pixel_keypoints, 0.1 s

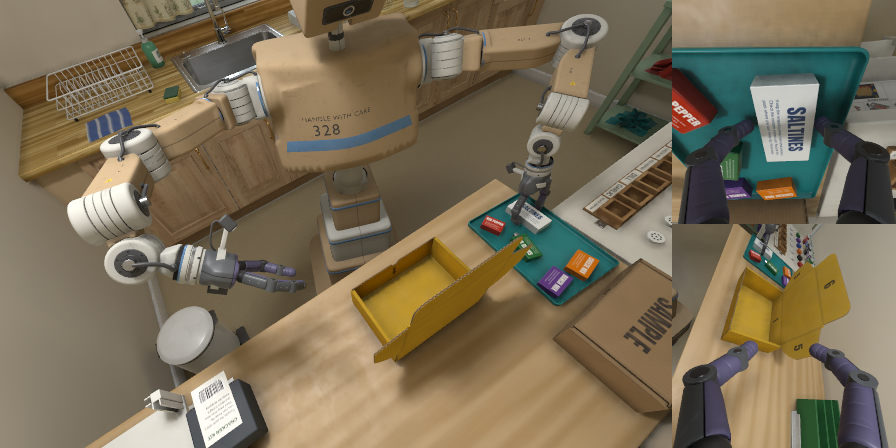R -76 95 524, 91 19 36, 34 13 -93, 56, tips 0 -37 146, 0 36 147. L 553 -28 864, 23 73 64, 85 -47 23, 66, tips 0 41 146, 0 -41 146. Base. Camera 1609, -12 -59 -80

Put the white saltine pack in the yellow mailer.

R384565500452570504461590495t500499500i500500500 L697433500698475499679493501t500495500i500505500 B500500500
